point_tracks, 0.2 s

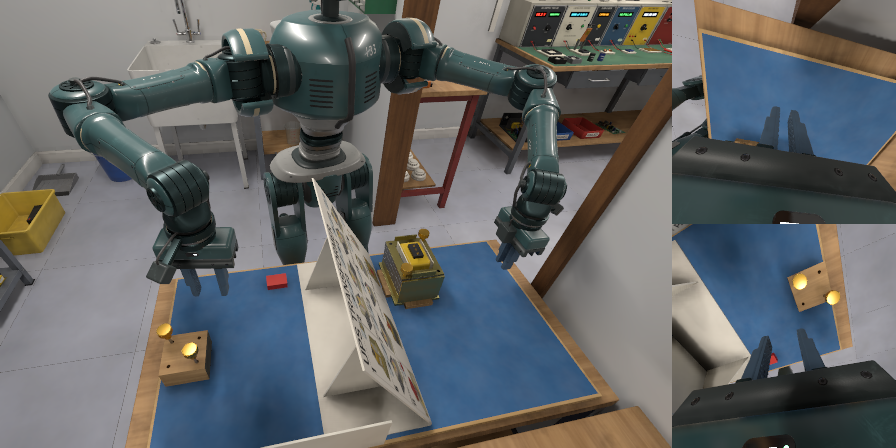R -216 109 604, -4 75 66, -100 1 -6, 36. L 391 85 814, -4 75 66, 20 66 -73, 13. Base. Camera 693, 4 -75 -66
0: (193.2, 235.7, 0.525)
1: (225.9, 286.2, 0.606)
2: (192.4, 286.8, 0.602)
10: (524.0, 220.9, 0.735)
11: (507.4, 265.1, 0.802)
12: (499.6, 254.6, 0.826)
base: (0.000, 0.000, 0.000)

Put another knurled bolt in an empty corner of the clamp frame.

0: (162.4, 256.3, 0.537)
1: (199.1, 301.1, 0.621)
2: (165.2, 305.6, 0.611)
10: (523.8, 221.1, 0.735)
11: (507.3, 265.3, 0.803)
12: (499.5, 254.8, 0.827)
